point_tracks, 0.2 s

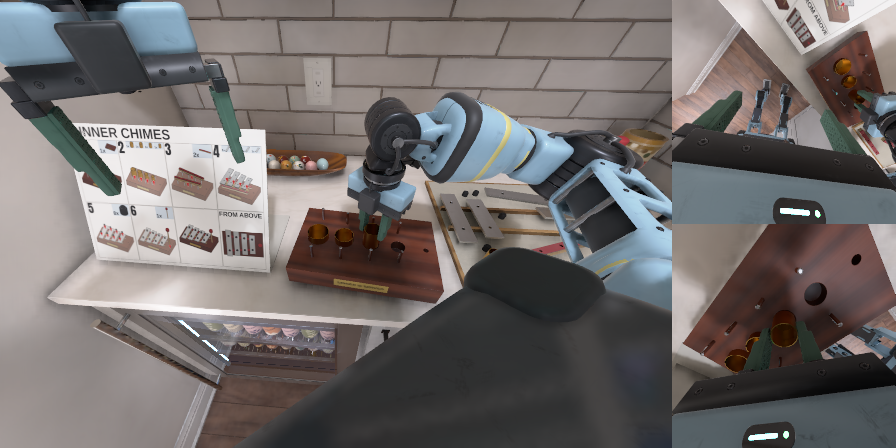R 78 11 472, -1 71 70, 77 46 -45, 34. L -167 -63 236, 0 71 71, 86 -36 36, 110. Base. Camera 440, 0 -71 -71
0: (380.5, 179.7, 0.387)
1: (361.4, 222.1, 0.484)
2: (383.2, 234.2, 0.459)
10: (87.6, 3.3, 0.151)
11: (239.3, 148.1, 0.259)
12: (100.2, 181.0, 0.212)
base: (0.000, 0.000, 0.000)

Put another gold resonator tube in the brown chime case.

0: (379.5, 185.6, 0.396)
1: (361.6, 226.5, 0.492)
2: (381.4, 237.7, 0.469)
10: (87.5, 3.3, 0.151)
11: (239.2, 148.1, 0.259)
12: (100.1, 181.1, 0.212)
